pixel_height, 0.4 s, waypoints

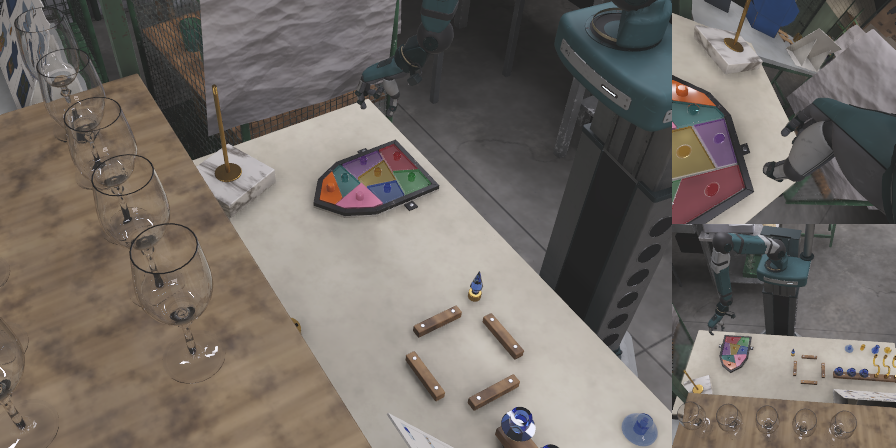R 81 1030 1338, -3 100 -5, -91 0 42, 32, tips 15 14 124, 15 79 125, 7 44 74. Camera 1151, -1 73 69, 100 1 0

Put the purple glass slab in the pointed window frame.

R383089135502509499499t500500500i500500500m500500500
